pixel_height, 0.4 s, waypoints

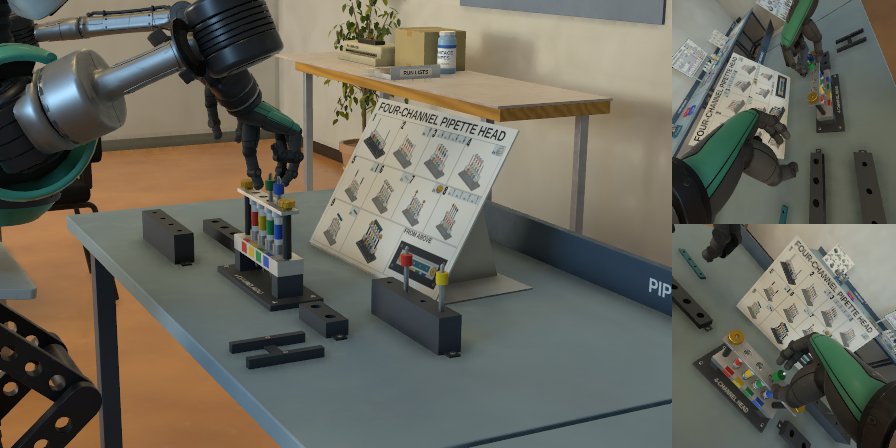R -103 363 1738, 2 100 0, 75 -2 66, 30, tips 15 24 125, 24 69 126, 6 70 126, -10 41 65, -22 39 59. L -187 327 1959, 0 100 0, -82 0 57, 37, tips 15 -21 124, 24 -73 125, 6 -73 125, -10 -40 66, -21 -39 60. Base. Camera 548, 0 24 97, 100 0 0

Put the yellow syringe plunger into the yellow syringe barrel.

R272151227500501500501t500500500i500500500m500500500r500499501l500500501 L229132220500500500499t500500500i500500500m499500500r500500499l500500500 B500500500
